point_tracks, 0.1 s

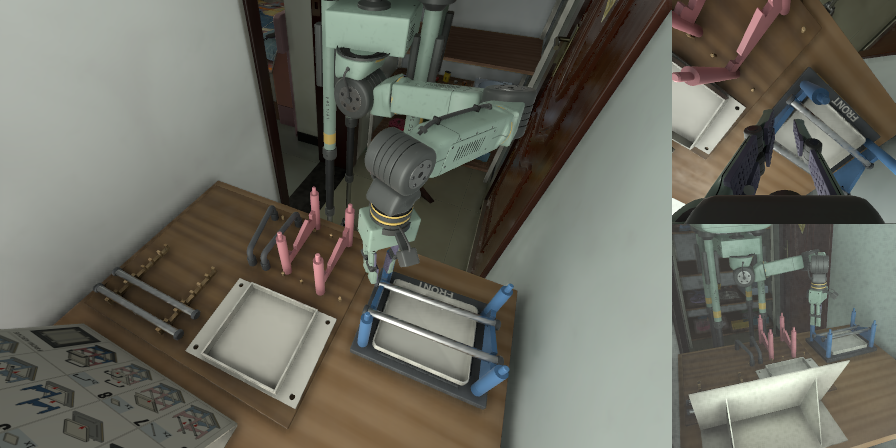R 84 81 582, 0 66 75, 96 -22 19, 24. Base. Camera 643, 0 -66 -75
0: (386.7, 224.0, 0.492)
1: (368.0, 268.5, 0.578)
2: (389.5, 262.9, 0.586)
base: (0.000, 0.000, 0.000)

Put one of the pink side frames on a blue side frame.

0: (368.8, 209.6, 0.511)
1: (352.5, 252.2, 0.600)
2: (375.0, 252.1, 0.600)
